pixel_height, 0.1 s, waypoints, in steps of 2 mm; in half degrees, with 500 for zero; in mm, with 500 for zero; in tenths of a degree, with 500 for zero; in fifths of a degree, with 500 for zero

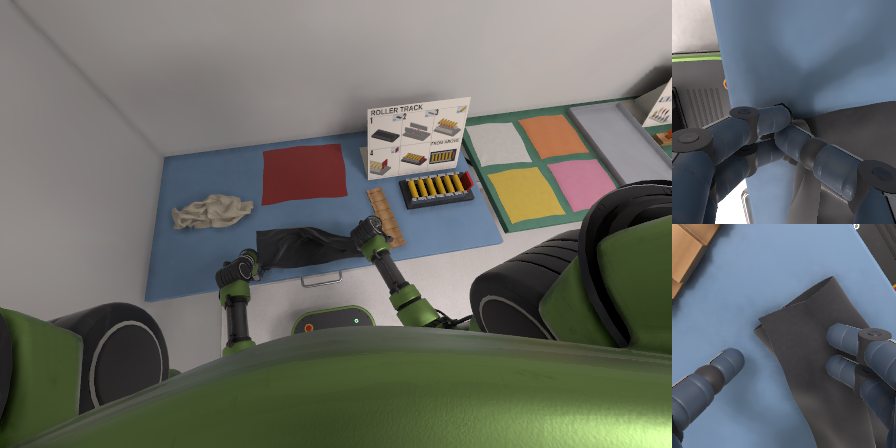R 123 924 344, 0 100 0, -46 0 -89, 54, tips 0 -35 145, 12 36 146, -12 36 146. L -292 937 226, 0 100 0, -1 0 100, 0, tips 0 3 140, 12 -5 144, -12 -5 143. Base. Head -9 66. Camera 1764, 0 91 41, 100 0 0

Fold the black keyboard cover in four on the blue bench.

R366239421500525500487t500504500i500495500m500495500 L258270413500501500500t500482489i500516492m500515492 B500500500 E502499
